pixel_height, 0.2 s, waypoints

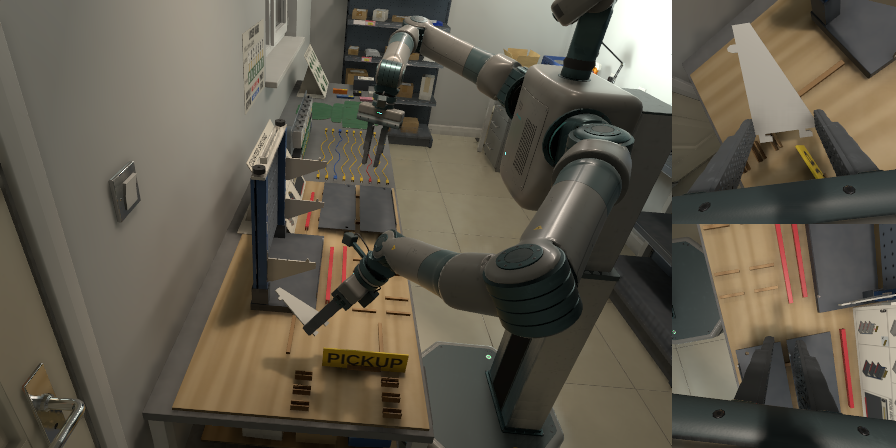R 146 548 1257, -10 99 -11, -93 -6 36, 25. L 13 719 742, -55 83 8, 46 22 86, 73. Base. Camera 861, 4 53 85, 100 -7 0

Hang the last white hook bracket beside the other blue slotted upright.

R367173295494518496500 L329301151501511522490 B500500500
